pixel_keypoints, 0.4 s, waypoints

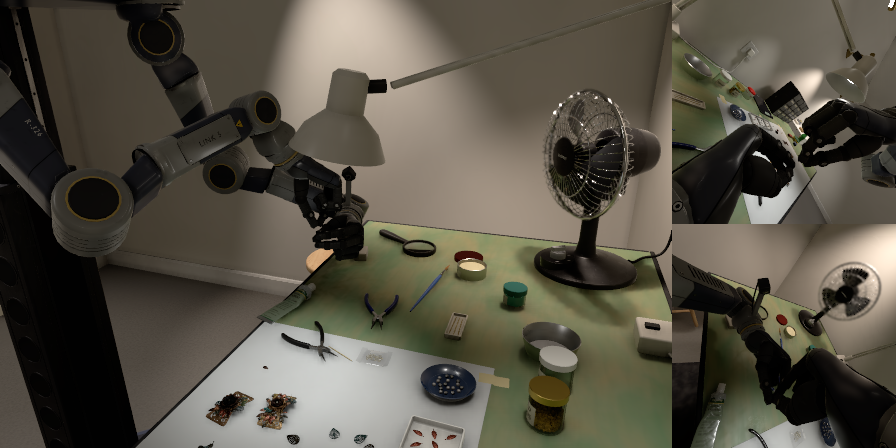R -34 -6 945, 2 95 32, 89 -16 42, 0, tips 15 40 123, 17 51 124, 7 44 75, -10 42 67, -21 40 60. L -31 30 959, -71 23 -67, -70 -23 67, 0, tips 16 -44 122, 24 -52 125, 6 -49 123, -10 -43 56, -22 -42 51. Camera 518, -4 -93 -35

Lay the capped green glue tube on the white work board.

R479400500473496498488492503t498488501i501513501m500500500r500500499l499500499 L525500500t501491496i498505498m499504498r500501501l501501501
